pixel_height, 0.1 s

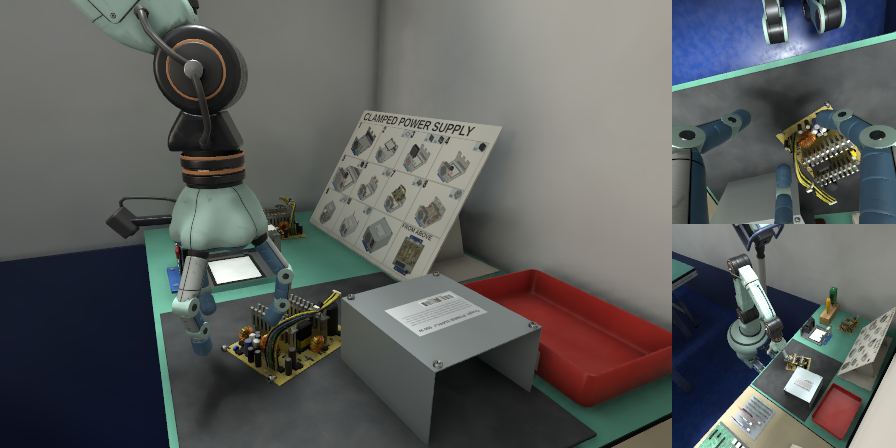R -114 246 416, 2 100 -2, 31 1 95, 76, tips 0 -46 147, 40 23 146, -40 23 147. Base. Camera 330, 0 31 95, 100 -1 0

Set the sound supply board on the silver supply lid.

R245302094493471495499i500501500m500500500 B500500500
